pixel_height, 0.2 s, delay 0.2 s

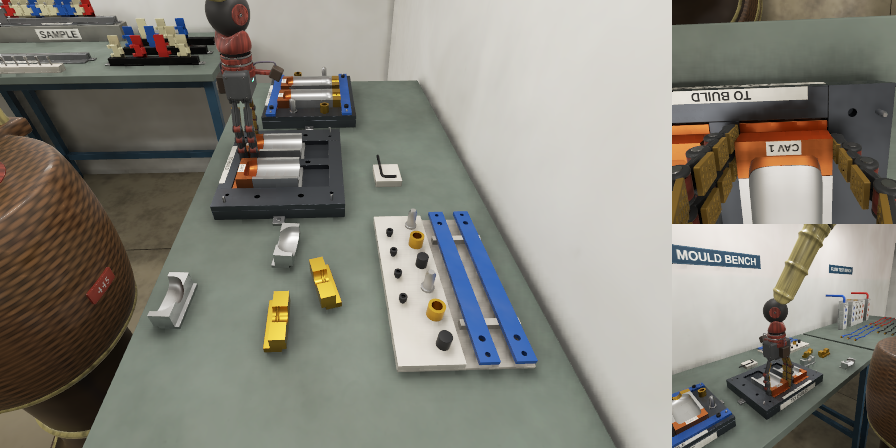R -205 425 767, 0 100 0, -3 0 100, 84. Camera 481, 0 67 74, 100 1 0

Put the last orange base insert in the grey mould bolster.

R251142057500500500515
